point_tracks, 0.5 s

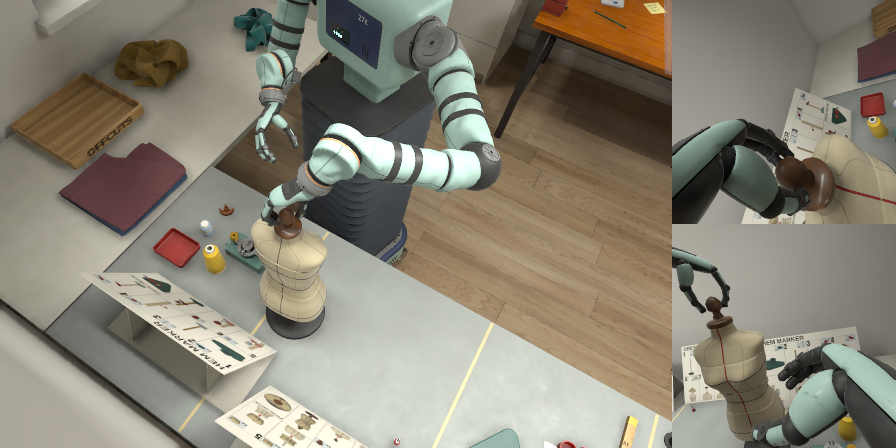R -122 -169 1118, 52 84 15, -75 54 -37, 50, tips 13 8 105, 17 71 105, 3 70 105. L -94 -15 925, -3 53 85, 97 -20 16, 31, tips 13 -18 104, 20 -62 105, 5 -61 105. Base. Camera 1263, 3 -53 -85
0: (254.2, 105.0, 1.099)
1: (294.4, 143.0, 1.131)
2: (270.5, 157.6, 1.105)
3: (0.013, 0.008, 0.105)
4: (0.017, 0.071, 0.105)
5: (0.003, 0.070, 0.105)
10: (282.2, 177.0, 0.824)
11: (299.4, 212.5, 0.929)
12: (273.2, 217.9, 0.921)
13: (0.013, -0.018, 0.104)
14: (0.020, -0.062, 0.105)
15: (0.005, -0.061, 0.105)
base: (0.000, 0.000, 0.000)

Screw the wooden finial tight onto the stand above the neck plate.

0: (253.7, 105.2, 1.099)
1: (294.0, 143.2, 1.131)
2: (269.9, 157.8, 1.105)
4: (0.018, 0.070, 0.105)
10: (282.2, 176.4, 0.825)
11: (290.4, 203.6, 0.940)
12: (282.1, 226.1, 0.912)
13: (0.013, -0.017, 0.104)
15: (0.005, -0.062, 0.105)
